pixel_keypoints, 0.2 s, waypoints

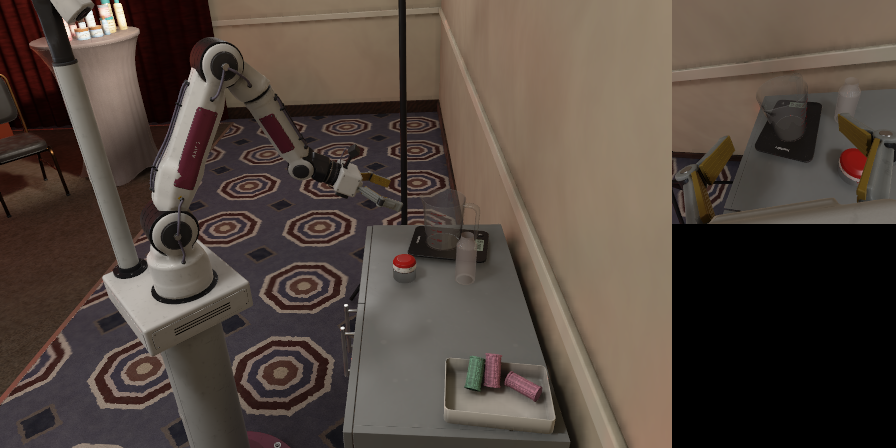R 163 -80 1464, 91 29 28, 12 47 -87, 144. Camera 853, -7 -87 -49

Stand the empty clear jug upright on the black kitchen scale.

done
